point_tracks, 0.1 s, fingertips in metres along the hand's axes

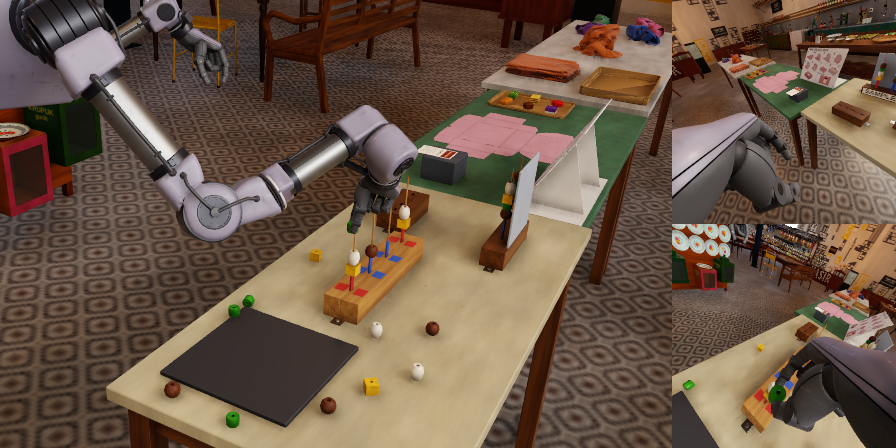R 38 -1 1463, -30 85 43, 17 -40 90, 7, tips 14 31 124, 22 62 126, 5 45 63, -12 43 55, -28 40 51. L -316 -376 1971, 17 98 14, -69 22 -69, 18, tips 15 -24 124, 22 -69 126, 5 -44 74, -11 -40 66, -27 -38 59. Base. Camera 857, 6 -90 -43
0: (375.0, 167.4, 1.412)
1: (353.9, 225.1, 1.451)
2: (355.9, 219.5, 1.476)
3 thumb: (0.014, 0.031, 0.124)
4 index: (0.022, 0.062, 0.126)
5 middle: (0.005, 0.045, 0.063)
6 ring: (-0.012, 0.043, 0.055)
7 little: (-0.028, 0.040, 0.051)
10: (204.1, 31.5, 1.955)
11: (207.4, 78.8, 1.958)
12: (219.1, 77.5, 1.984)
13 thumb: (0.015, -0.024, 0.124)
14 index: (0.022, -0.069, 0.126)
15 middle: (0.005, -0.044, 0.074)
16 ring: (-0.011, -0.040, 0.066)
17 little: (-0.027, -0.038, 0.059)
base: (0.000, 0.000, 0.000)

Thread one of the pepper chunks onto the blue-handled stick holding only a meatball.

0: (388.9, 152.6, 1.445)
1: (368.2, 208.3, 1.490)
2: (370.2, 204.6, 1.508)
3 thumb: (0.016, 0.039, 0.122)
4 index: (0.021, 0.055, 0.123)
5 middle: (0.005, 0.044, 0.063)
7 little: (-0.027, 0.040, 0.051)
10: (204.2, 31.3, 1.955)
11: (207.4, 78.6, 1.958)
12: (219.2, 77.3, 1.984)
13 thumb: (0.015, -0.023, 0.124)
